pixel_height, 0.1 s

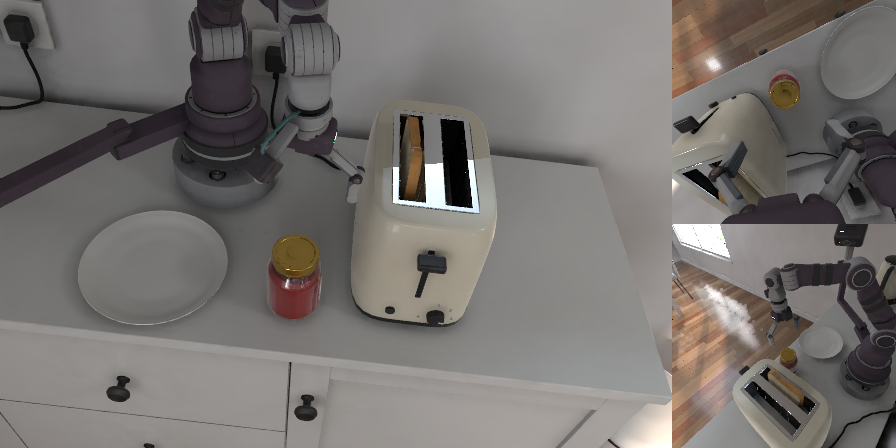R 7 463 470, 3 99 10, -98 0 21, 92. Camera 676, 6 74 67, 100 -9 0

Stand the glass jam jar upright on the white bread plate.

R296224155490503502500
